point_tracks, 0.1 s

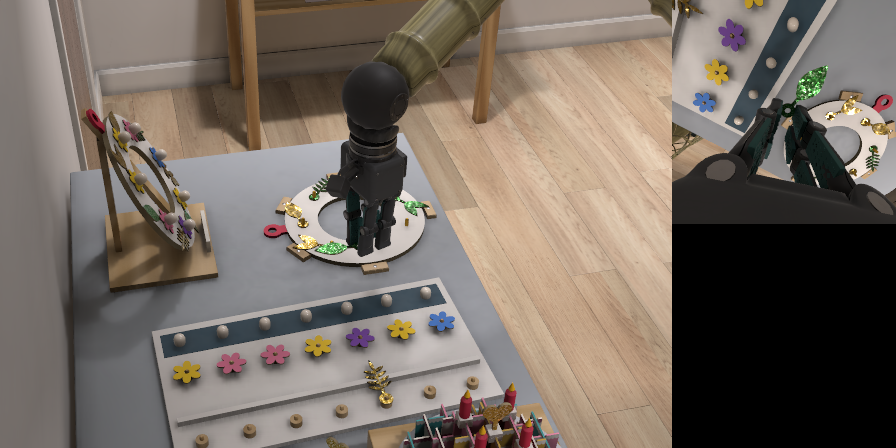R 47 16 1378, -2 79 62, -54 -53 66, 16. Camera 961, 1 -79 -62
0: (370.8, 165.4, 1.304)
1: (374.8, 241.1, 1.366)
2: (360.7, 227.6, 1.390)

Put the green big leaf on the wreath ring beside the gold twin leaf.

0: (381.9, 146.4, 1.353)
1: (387.5, 217.9, 1.420)
2: (370.4, 209.2, 1.436)
